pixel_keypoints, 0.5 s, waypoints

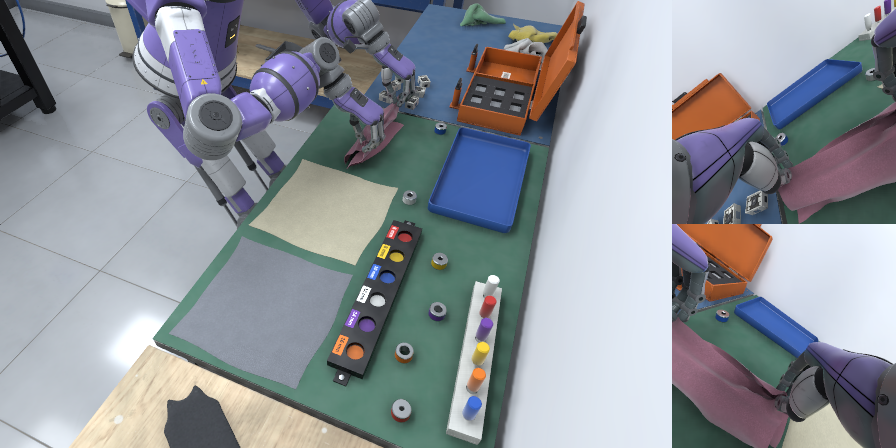R 71 -195 1090, 4 69 72, 92 26 -30, 2, tips 15 41 123, 21 57 125, 4 57 124, -12 54 122. L 157 -324 1210, 4 69 72, -92 -26 30, 0, tips 15 -45 122, 21 -58 126, 4 -56 125, -13 -52 122. Base. Camera 731, 0 -68 -73

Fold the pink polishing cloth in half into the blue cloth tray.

R543283459539355461545357463t500505499i500496499m500499499r500501500 L571225466565293468572295468t501496499i499508497m500502499r500500500 B500500500
